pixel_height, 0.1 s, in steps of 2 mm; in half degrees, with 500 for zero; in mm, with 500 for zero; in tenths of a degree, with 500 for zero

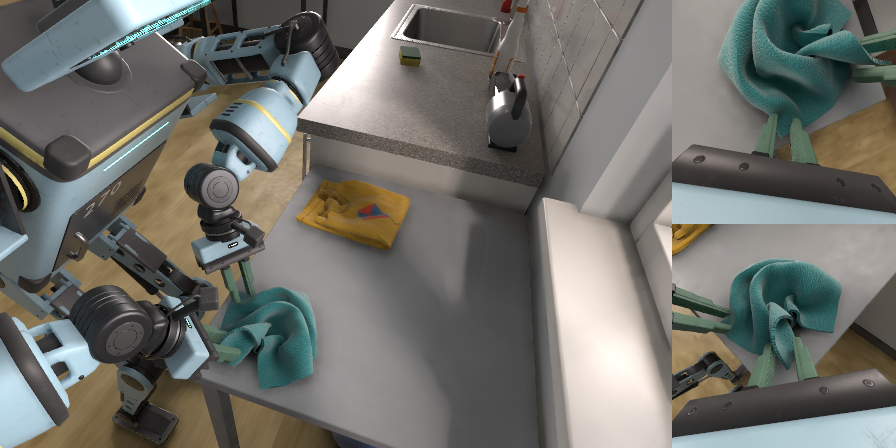R -126 599 358, 50 79 36, 58 0 -81, 25. L -123 618 481, 22 93 -30, -80 0 -60, 19. Base. Camera 1437, 5 67 74, 100 -8 0

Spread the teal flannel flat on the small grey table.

R226345419500500500491 L242292408500500500492 B500500500
